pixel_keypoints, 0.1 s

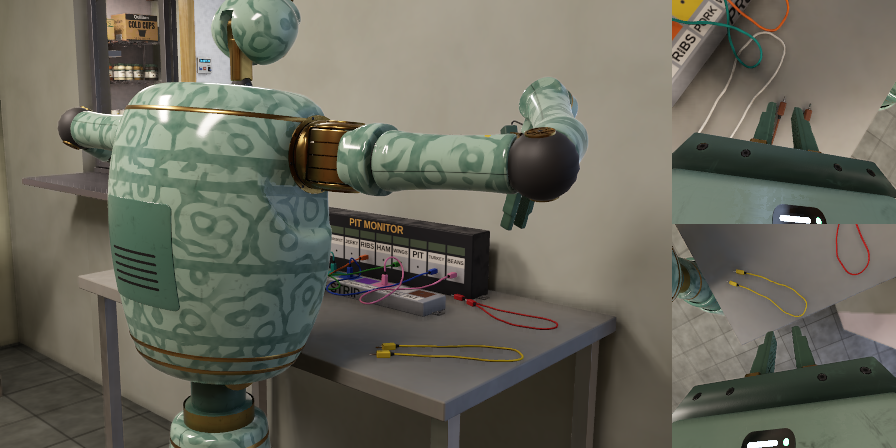R 310 -5 1311, -17 90 41, 83 -9 55, 23. L -282 88 1860, 47 88 -3, -37 17 -92, 23. Base. Camera 1311, 0 -98 -18

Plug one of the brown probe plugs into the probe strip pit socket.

R695398500667496500684493500 L365503503382571502391566502 B500500500
